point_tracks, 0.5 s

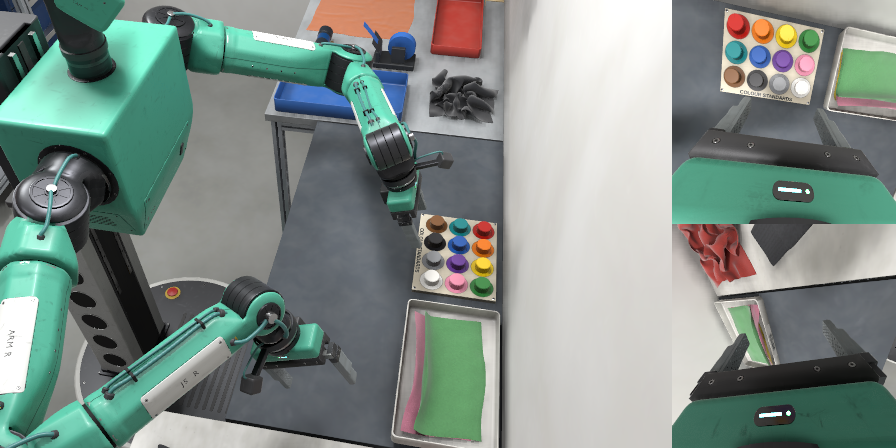R -30 253 1032, 43 65 63, -89 17 43, 110. L 167 -2 1273, 35 67 66, -19 74 -65, 93. Base. Camera 1092, 0 -66 -75
0: (281.6, 337.6, 0.956)
1: (352.1, 374.2, 1.004)
2: (282.9, 379.1, 1.060)
10: (400.5, 180.2, 1.194)
11: (414.1, 243.4, 1.236)
12: (419.8, 202.2, 1.309)
base: (0.000, 0.000, 0.000)

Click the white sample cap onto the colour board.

0: (281.5, 337.7, 0.956)
1: (352.0, 374.3, 1.004)
2: (282.8, 379.2, 1.059)
10: (382.0, 157.3, 1.212)
11: (395.3, 223.5, 1.249)
12: (402.9, 178.3, 1.333)
